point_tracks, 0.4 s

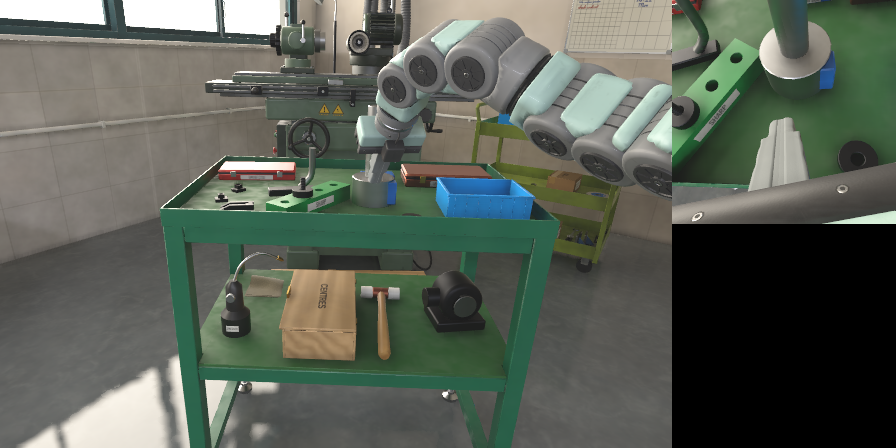R 77 -96 877, -13 49 86, 98 -4 17, 0. Base. Camera 316, 2 -93 -35
0: (388.7, 133.7, 0.774)
1: (369.3, 174.3, 0.876)
2: (379.2, 174.1, 0.879)
base: (0.000, 0.000, 0.000)

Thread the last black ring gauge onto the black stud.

0: (398.2, 137.8, 0.773)
1: (369.2, 178.0, 0.873)
2: (399.1, 177.6, 0.881)
